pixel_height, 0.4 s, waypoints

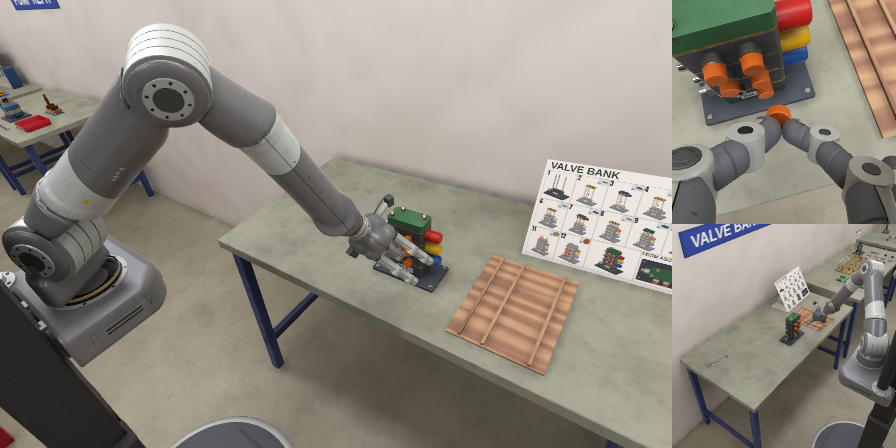R 67 665 784, 47 77 42, 58 10 -81, 0, tips 0 -14 176, 30 97 176, 0 9 178, -30 97 176. Base. Camera 860, -7 59 81, 99 12 0

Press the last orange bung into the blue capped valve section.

R386262134533487459500t500528484i500500500m500458471r500500500 B500500500
